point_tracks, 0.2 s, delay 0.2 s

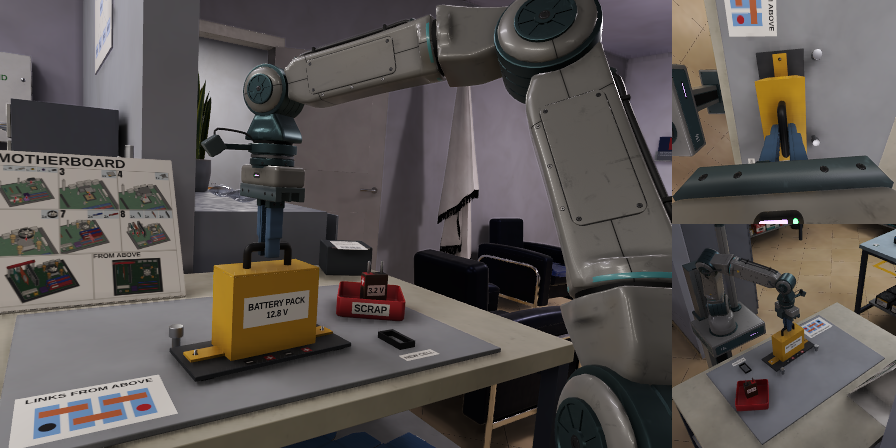R -99 36 677, -6 99 12, -60 -13 79, 11. Base. Camera 289, 6 -99 -12
0: (271.1, 165.6, 0.663)
1: (272.9, 249.1, 0.665)
2: (262.8, 245.5, 0.689)
base: (0.000, 0.000, 0.000)

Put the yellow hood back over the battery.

0: (270.8, 167.7, 0.663)
1: (272.0, 250.9, 0.667)
2: (263.1, 247.6, 0.688)
